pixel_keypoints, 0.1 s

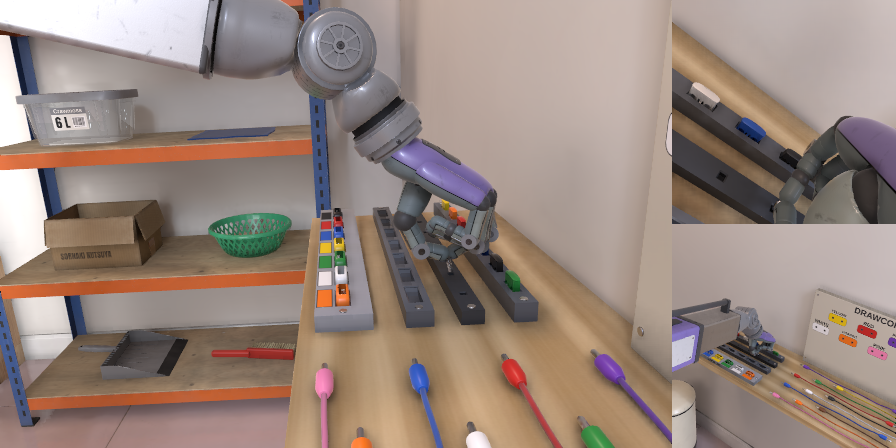R 111 42 522, 2 96 28, 100 0 -7, 0, tips 17 41 103, 20 53 102, 7 34 76, -8 29 68, -18 31 62. Base. Camera 212, -5 -96 -28

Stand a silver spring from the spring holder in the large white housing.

R617385500t500502499i500499499m500500501r500500499l501500501 B500500500
